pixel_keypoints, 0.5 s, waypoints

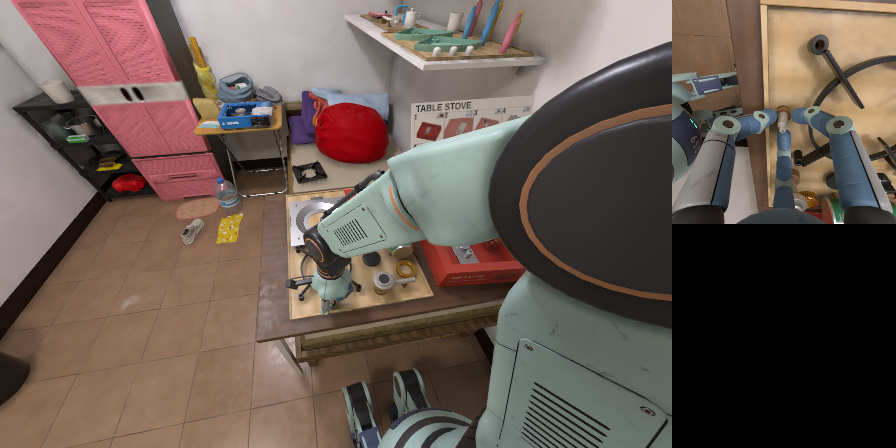R -11 197 592, 0 68 74, 30 -70 64, 21, tips 0 -18 147, 16 9 147, -16 9 146. Base. Camera 610, 0 -67 -74

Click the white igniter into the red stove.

R494576504493618509496602498t500505499i495498500m504498500 B500500500
